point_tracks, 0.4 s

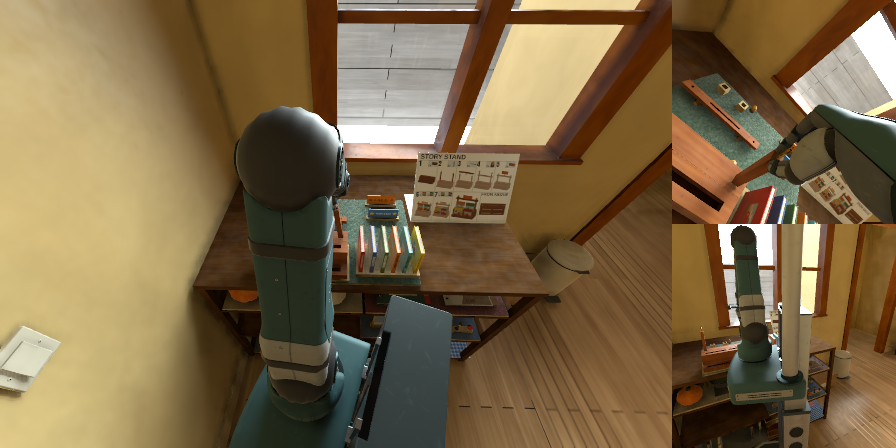R -2 -64 830, 8 62 78, 3 -78 62, 5, tips 16 32 124, 16 59 125, 7 45 63. Base. Head -70 47. Camera 843, 0 -68 -73
0: (331.0, 174.7, 0.737)
1: (334.3, 206.2, 0.822)
2: (334.6, 200.5, 0.838)
3: (0.016, 0.032, 0.124)
4: (0.016, 0.059, 0.125)
5: (0.007, 0.045, 0.063)
base: (0.000, 0.000, 0.000)
head: (-1.220, 0.820)

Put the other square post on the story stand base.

0: (337.2, 172.9, 0.747)
1: (340.7, 204.4, 0.831)
2: (340.8, 200.0, 0.844)
3: (0.018, 0.050, 0.118)
4: (0.019, 0.041, 0.119)
